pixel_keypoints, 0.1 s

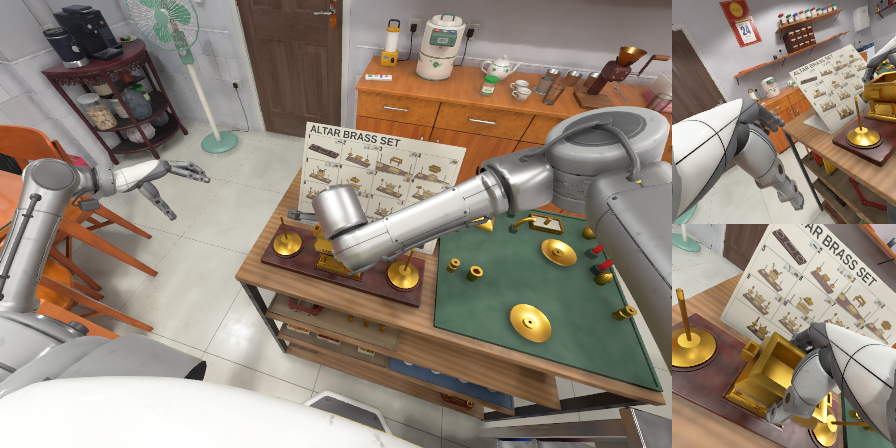R 14 38 663, -4 68 74, 31 -69 65, 83, tips 10 -1 134, 26 99 135, 8 99 136, -10 100 131. L -373 -68 666, 44 47 77, -55 81 -18, 104, tips 9 10 133, 25 -112 135, 6 -113 135, -11 -113 131. Base. Camera 652, 0 -63 -78

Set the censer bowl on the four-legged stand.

R508470501499541508509504493t496543496i497473498m499486499r499492500 L305414499 B500500500
